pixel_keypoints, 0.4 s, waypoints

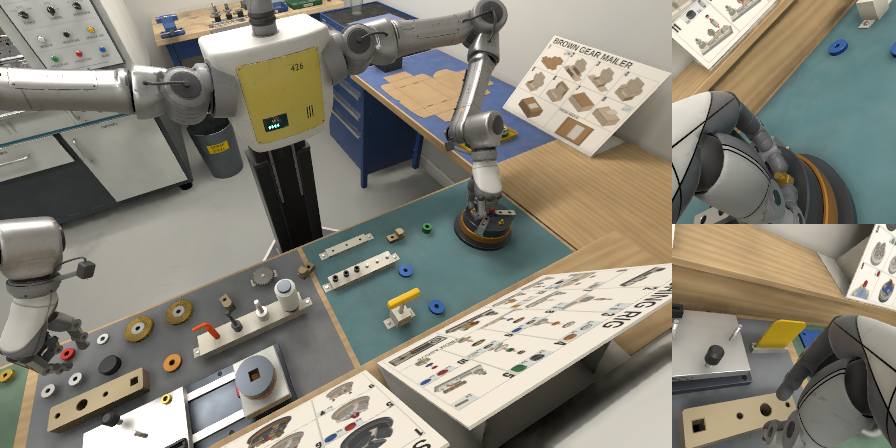R -495 245 575, 7 66 75, -28 73 -62, 10, tips 16 33 135, 17 71 136, 7 47 81, -11 43 71. L 393 -33 874, 6 69 72, -6 -72 70, 2, tips 18 -39 122, 19 -66 123, 7 -48 70, -11 -45 62. Camera 732, -6 -66 -75

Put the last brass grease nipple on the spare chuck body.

R185654500246678503231706497t500500500i500500500m500500500r500500500 L647432500633475503637487496t500502500i500499500m500500500r500500500
